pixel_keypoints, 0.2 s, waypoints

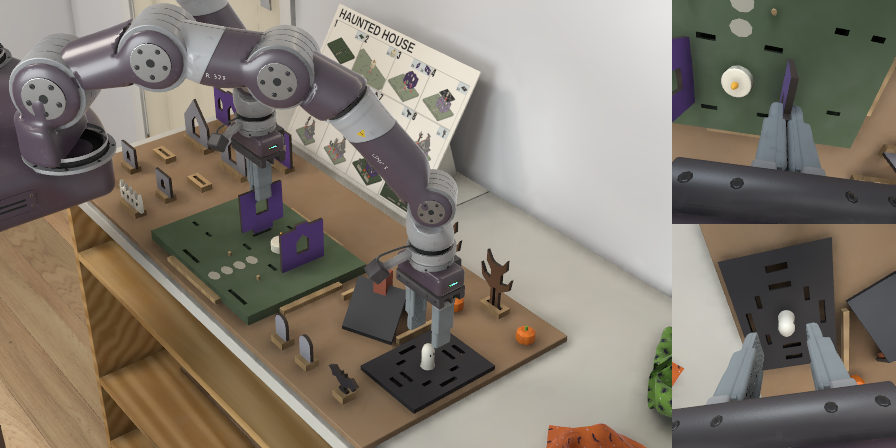R 136 154 1631, 2 84 54, -60 -42 68, 44. L -131 -58 1928, 2 84 54, -59 -43 68, 6. Base. Camera 1107, -2 -84 -54

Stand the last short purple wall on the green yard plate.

R593554500 L421362502421449501427456503 B500500500
